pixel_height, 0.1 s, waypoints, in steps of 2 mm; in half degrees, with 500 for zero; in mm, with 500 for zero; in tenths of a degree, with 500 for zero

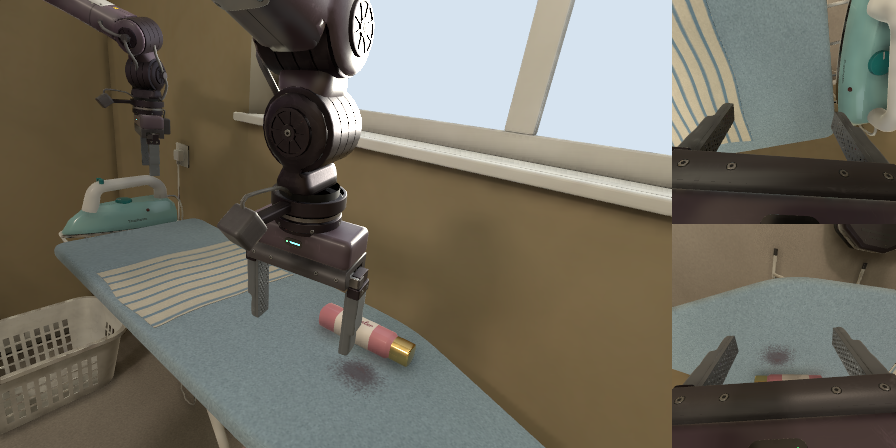R -10 236 348, 3 100 9, -90 -2 44, 100. L -427 215 899, 0 100 0, -56 0 83, 103. Base. Camera 1289, 4 33 94, 99 -12 0

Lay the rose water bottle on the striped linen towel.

R323342491501446499487 L134186517499544500492 B500499500
